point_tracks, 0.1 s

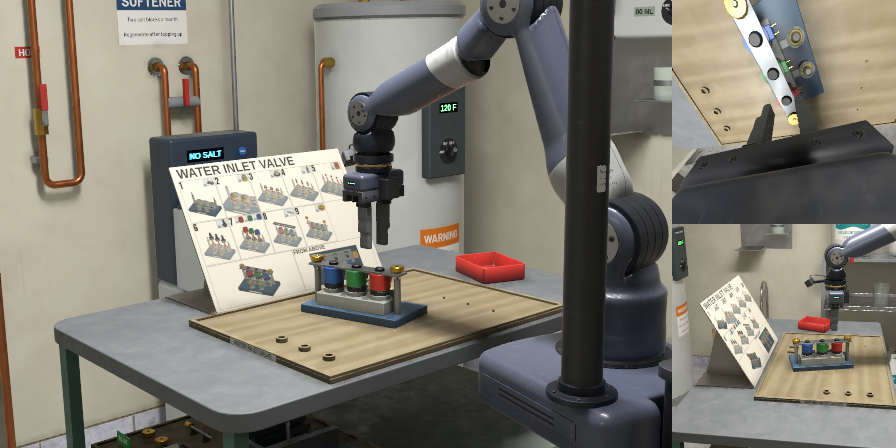R 67 28 1680, 1 98 19, 69 -15 71, 32. Base. Camera 501, -2 -98 -19
0: (372.7, 170.9, 1.657)
1: (363.3, 241.1, 1.661)
2: (382.8, 236.4, 1.698)
base: (0.000, 0.000, 0.000)

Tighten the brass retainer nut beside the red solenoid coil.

0: (386.9, 175.6, 1.643)
1: (381.4, 246.9, 1.643)
2: (393.1, 241.2, 1.688)
